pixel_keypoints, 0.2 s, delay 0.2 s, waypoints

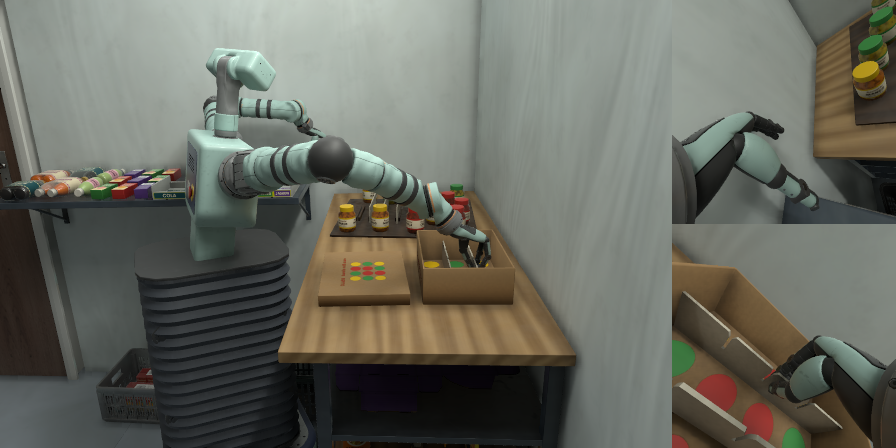R 334 97 1268, 15 93 33, 98 -9 -18, 0, tips 12 30 105, 18 42 105, 4 43 105. L -60 -267 2045, 4 95 31, -82 21 -54, 81, tips 13 10 103, 18 -89 104, 3 -90 105. Base. Camera 546, -4 -95 -31

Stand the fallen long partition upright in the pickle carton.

R634489500632559501644558500t500496500i500507501m500506500 L482349500473398500494393500 B500500500
